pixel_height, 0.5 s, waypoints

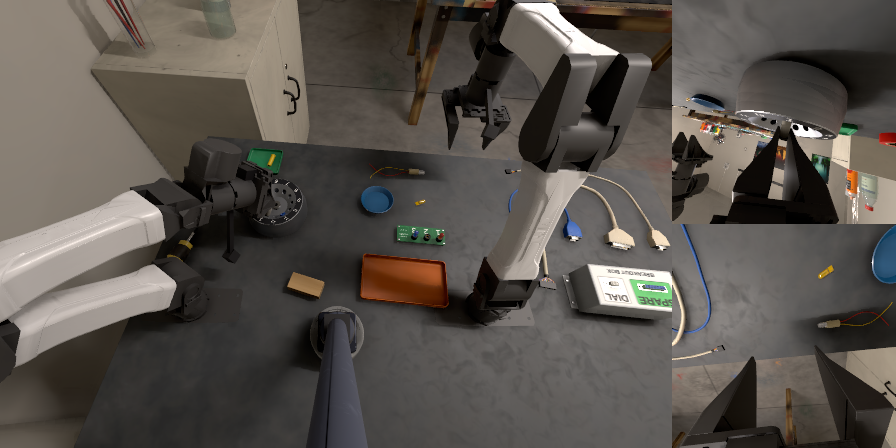R 300 508 491, 1 100 -2, -100 1 3, 75. L -149 564 366, 43 65 62, -85 7 52, 12. Camera 628, 0 87 49, 100 0 0

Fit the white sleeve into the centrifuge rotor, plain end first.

R467144119 L267204066503500498495
